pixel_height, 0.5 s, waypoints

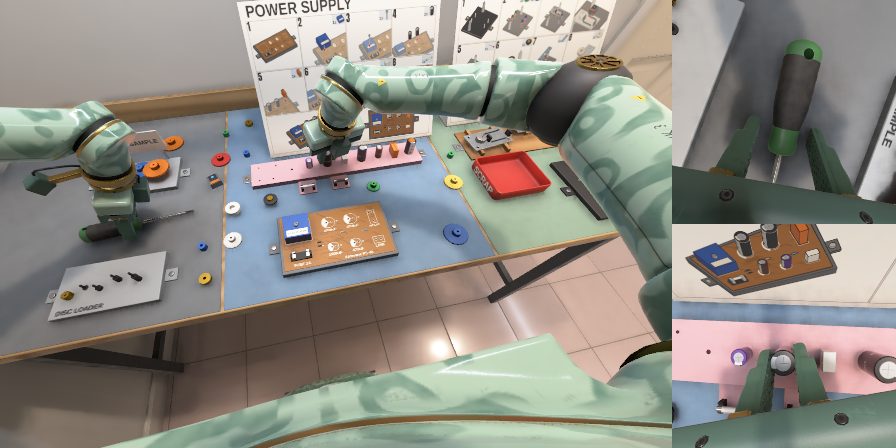R -20 424 452, -16 94 31, 89 0 45, 20. L -414 443 281, -34 93 -12, -35 -1 94, 46. Base. Head -12 58. Camera 462, 0 85 53, 100 0 0

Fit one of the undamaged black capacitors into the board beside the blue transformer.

R326149056500500500480 L122217038500500500500 B500500500
